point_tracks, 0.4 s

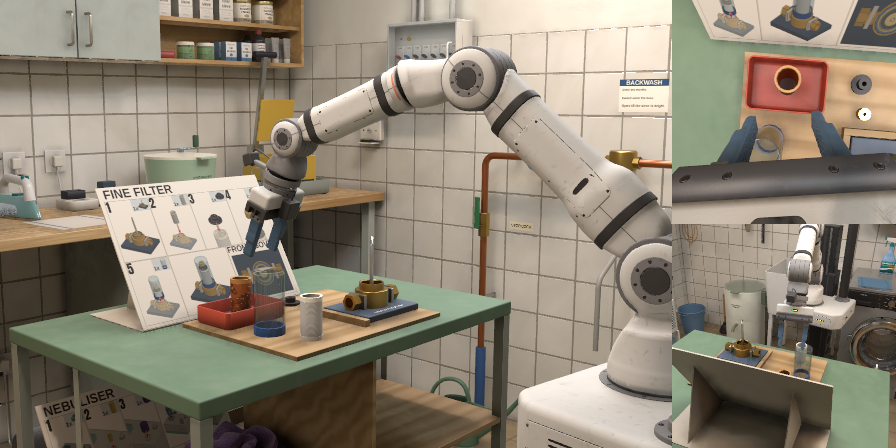R -141 43 1603, -30 89 34, 55 -13 82, 60. Camera 441, 0 -99 -15
0: (278.1, 188.4, 1.562)
1: (247.1, 248.8, 1.570)
2: (273.5, 242.4, 1.636)

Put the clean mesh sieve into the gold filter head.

0: (322.8, 200.6, 1.489)
1: (291.6, 264.9, 1.494)
2: (316.3, 257.1, 1.561)
